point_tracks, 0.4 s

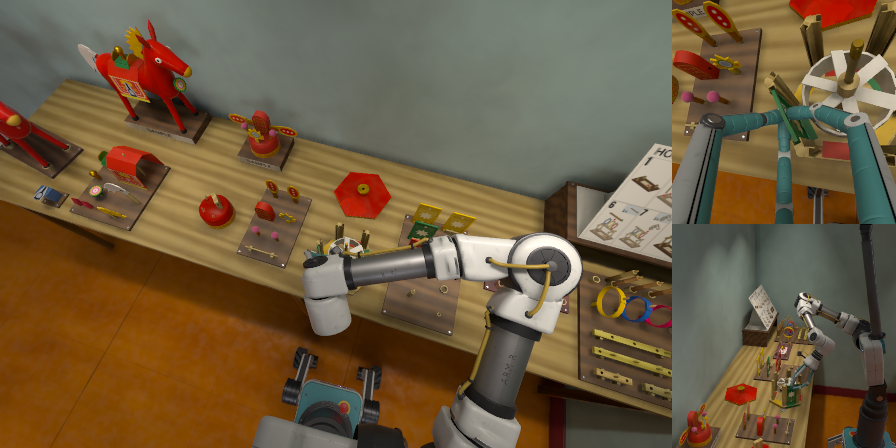R -47 97 855, -11 -23 97, 64 73 24, 0, tips 0 -4 199, 8 5 198, -4 3 199. Base. Camera 936, 0 -41 -91
0: (321.3, 273.8, 0.739)
1: (316.2, 254.8, 0.853)
2: (320.8, 259.8, 0.858)
3: (0.000, -0.004, 0.199)
4: (0.008, 0.005, 0.198)
5: (-0.004, 0.003, 0.199)
base: (0.000, 0.000, 0.000)

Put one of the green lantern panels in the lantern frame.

0: (321.4, 273.7, 0.741)
1: (313.5, 252.0, 0.852)
2: (323.5, 262.7, 0.862)
3: (0.000, -0.019, 0.200)
4: (0.016, 0.009, 0.199)
5: (-0.015, 0.008, 0.200)
